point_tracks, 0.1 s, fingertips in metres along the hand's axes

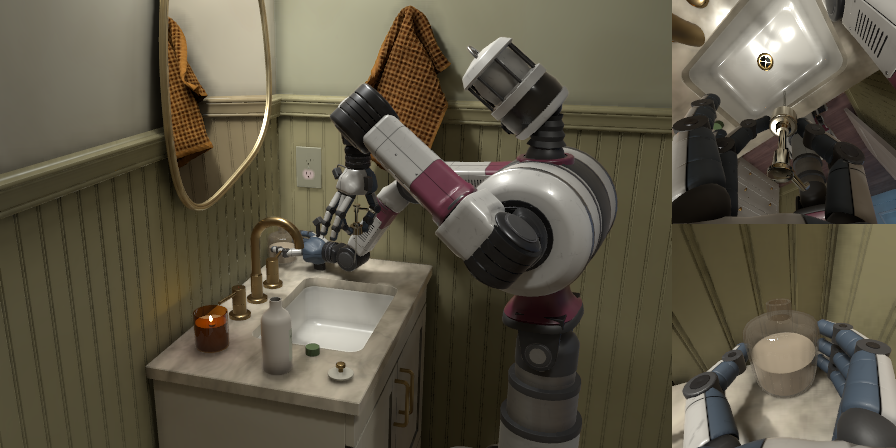R -143 62 2005, -81 -10 57, 58 -24 78, 74, tips 0 -48 145, 23 44 146, 0 44 146, -23 44 146. L 51 7 1638, 0 95 30, 87 -15 48, 24, tips 0 21 144, 23 -78 145, 0 -21 146, -23 -78 145. Camera 851, 0 -95 -30
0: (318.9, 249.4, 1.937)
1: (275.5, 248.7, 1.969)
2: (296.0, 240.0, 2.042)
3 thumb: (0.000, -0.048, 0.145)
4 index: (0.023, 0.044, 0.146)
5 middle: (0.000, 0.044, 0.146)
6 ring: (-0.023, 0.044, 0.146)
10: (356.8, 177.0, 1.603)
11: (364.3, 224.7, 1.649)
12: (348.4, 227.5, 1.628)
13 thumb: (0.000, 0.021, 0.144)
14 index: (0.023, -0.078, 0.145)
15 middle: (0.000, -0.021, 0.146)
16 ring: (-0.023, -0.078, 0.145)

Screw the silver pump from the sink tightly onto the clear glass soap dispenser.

0: (320.0, 244.3, 1.927)
1: (278.0, 242.9, 1.964)
2: (295.3, 235.7, 2.026)
3 thumb: (0.000, -0.012, 0.138)
4 index: (0.023, 0.022, 0.143)
5 middle: (0.000, 0.023, 0.144)
6 ring: (-0.023, 0.023, 0.143)
10: (356.8, 175.6, 1.602)
11: (361.7, 223.8, 1.644)
12: (351.1, 225.7, 1.630)
13 thumb: (0.000, 0.008, 0.139)
15 middle: (0.000, 0.003, 0.137)
